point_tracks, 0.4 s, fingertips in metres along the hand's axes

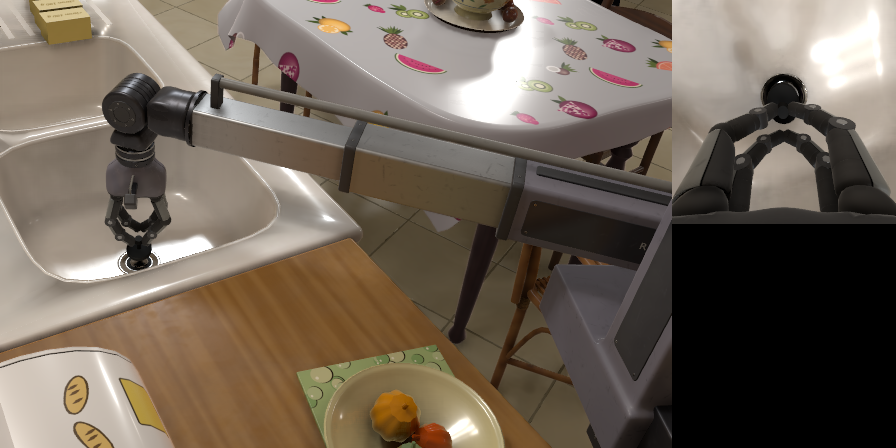R -329 13 1320, -12 78 62, -99 -2 -16, 7, tips 18 -12 145, 18 11 146, -18 4 146, -18 -5 145. Camera 1637, 12 -78 -62
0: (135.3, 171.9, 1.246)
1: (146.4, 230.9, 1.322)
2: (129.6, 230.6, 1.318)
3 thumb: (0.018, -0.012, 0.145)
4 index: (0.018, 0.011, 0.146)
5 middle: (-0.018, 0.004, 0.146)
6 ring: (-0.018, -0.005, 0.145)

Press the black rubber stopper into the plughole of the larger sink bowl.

0: (135.6, 178.0, 1.253)
1: (144.4, 236.3, 1.329)
2: (132.1, 236.0, 1.326)
3 thumb: (0.018, 0.009, 0.134)
4 index: (0.018, -0.021, 0.127)
5 middle: (-0.018, -0.028, 0.124)
6 ring: (-0.018, 0.026, 0.124)
